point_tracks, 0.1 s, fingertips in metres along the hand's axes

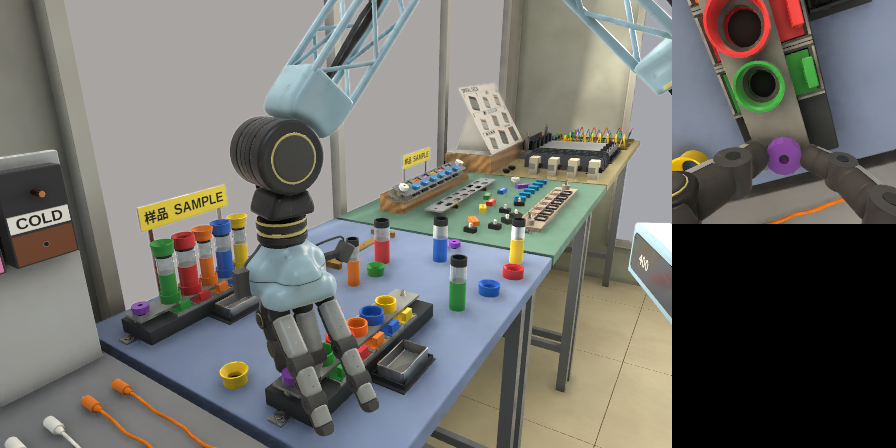R -56 185 617, 4 95 31, 56 23 -80, 23, tips 0 -24 175, 30 121 161, 0 22 178, -30 121 160. Base. Camera 426, -4 -95 -31
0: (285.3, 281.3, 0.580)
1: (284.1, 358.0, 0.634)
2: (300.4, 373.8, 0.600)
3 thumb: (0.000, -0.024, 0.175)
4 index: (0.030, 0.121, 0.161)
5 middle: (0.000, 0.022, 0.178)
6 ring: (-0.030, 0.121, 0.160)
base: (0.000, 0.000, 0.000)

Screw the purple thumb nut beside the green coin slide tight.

0: (285.1, 280.7, 0.580)
1: (291.2, 359.1, 0.630)
2: (292.6, 371.4, 0.604)
3 thumb: (0.000, 0.007, 0.161)
4 index: (0.030, 0.111, 0.168)
5 middle: (0.000, -0.023, 0.151)
6 ring: (-0.030, 0.113, 0.166)
